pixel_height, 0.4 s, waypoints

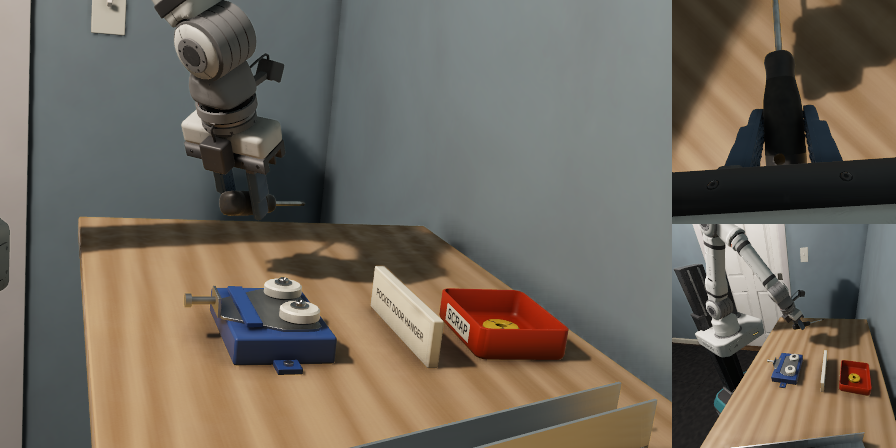R -87 259 1109, 17 89 42, 89 4 -45, 33. Base. Camera 344, 2 24 97, 100 -10 0

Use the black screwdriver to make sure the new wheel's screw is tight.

R238245027510473492467 B500500500
